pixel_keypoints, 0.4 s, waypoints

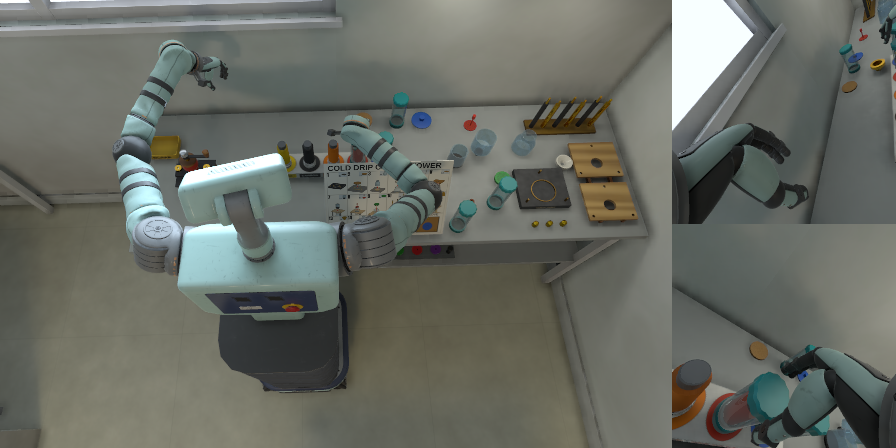R 79 -294 1462, 0 39 92, 36 -86 37, 73, tips 12 -3 104, 18 82 107, 3 85 105. L -370 -448 1353, 1 40 92, -53 78 -33, 40, tips 13 -13 105, 18 -66 105, 4 -65 105. Base. Camera 1419, -1 -40 -92

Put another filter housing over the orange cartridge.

R548324478538377478549341482t501498500i500502499m500498500 L372243500375298499389276501t500500500i500500501m500500500 B500500500
